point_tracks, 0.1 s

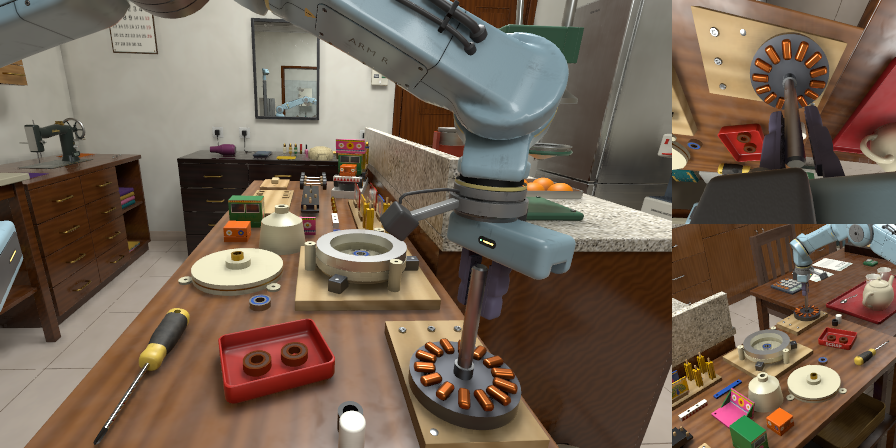R 142 73 369, -3 95 31, 45 29 -84, 20. Base. Camera 312, 2 -95 -31
0: (489.4, 179.1, 0.332)
1: (456.6, 284.6, 0.386)
2: (486.2, 301.8, 0.352)
base: (0.000, 0.000, 0.000)

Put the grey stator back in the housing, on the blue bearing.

0: (490.2, 179.4, 0.331)
1: (464.0, 289.2, 0.376)
2: (479.0, 297.9, 0.359)
